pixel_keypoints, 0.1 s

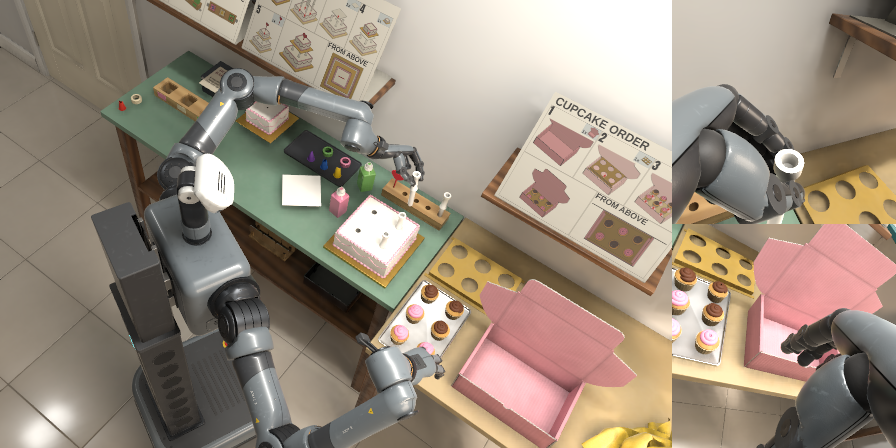R 161 338 1400, -10 58 81, 86 -36 36, 96, tips 17 -13 122, 29 106 123, 6 107 125, -18 107 121. L 225 -128 1765, 46 84 28, -70 54 -46, 10, tips 17 -32 124, 24 -58 125, 6 -60 125, -14 -42 56. Base. Camera 1632, 10 -58 -81

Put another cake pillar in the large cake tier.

R581690500549740500591705500 L548355495564413497569407495t501490497i500505499m500505498r500500500 B500500500
